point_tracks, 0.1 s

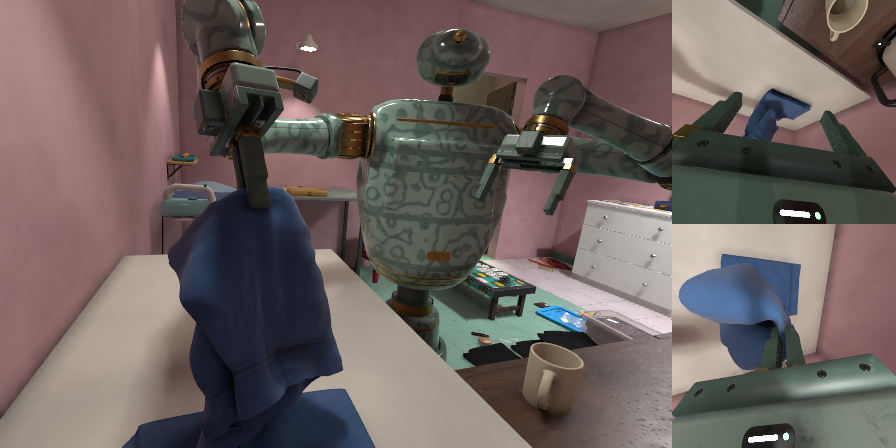R -84 -26 362, 22 96 -19, 54 -28 -80, 7. L 310 -41 607, -46 88 -11, 60 21 -77, 110. Base. Camera 1227, 7 -97 -22
0: (236.0, 95.6, 0.385)
1: (250.3, 202.1, 0.373)
2: (259.5, 193.3, 0.351)
10: (539.3, 140.8, 0.621)
11: (552.6, 206.0, 0.557)
12: (478.2, 193.8, 0.657)
base: (0.000, 0.000, 0.000)

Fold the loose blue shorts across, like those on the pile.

0: (238.0, 95.3, 0.372)
1: (251.1, 204.5, 0.354)
2: (258.4, 195.0, 0.333)
10: (539.2, 140.7, 0.621)
11: (552.5, 205.8, 0.558)
12: (478.2, 193.7, 0.658)
